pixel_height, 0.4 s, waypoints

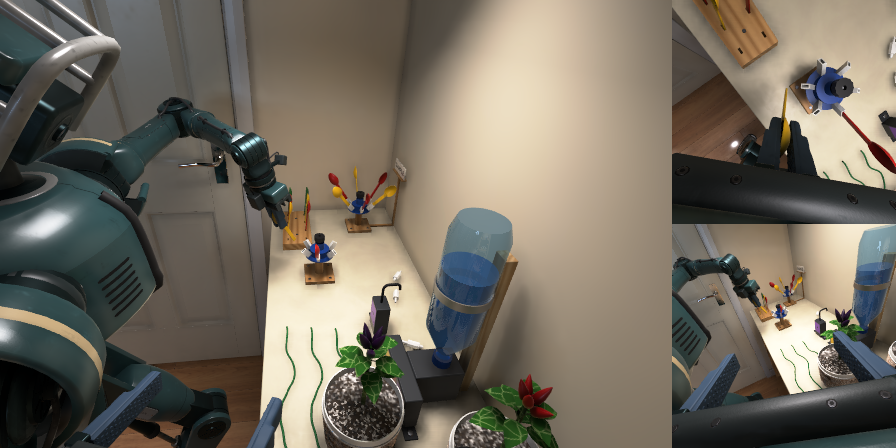R -104 301 179, 21 24 95, 98 -2 -21, 110. L -126 451 740, 24 95 17, 76 -7 -65, 9. Base. Camera 619, 2 52 85, 100 -4 0

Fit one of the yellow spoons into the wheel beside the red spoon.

R207401318 L277231173520538487497 B500500500
